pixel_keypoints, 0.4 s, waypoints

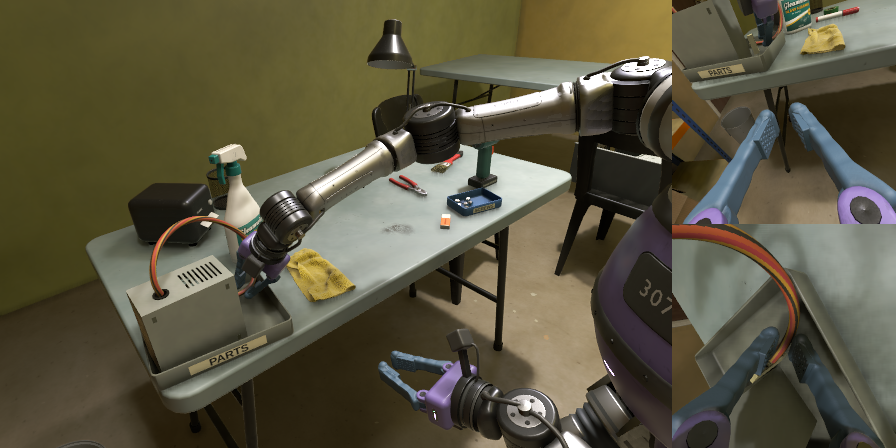R -179 123 859, -45 65 61, 80 60 -4, 13. L 89 220 665, -68 -11 73, 70 -39 60, 14. Camera 548, -7 -87 -48

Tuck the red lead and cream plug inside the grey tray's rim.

R425534511397583506407596507 L626758500
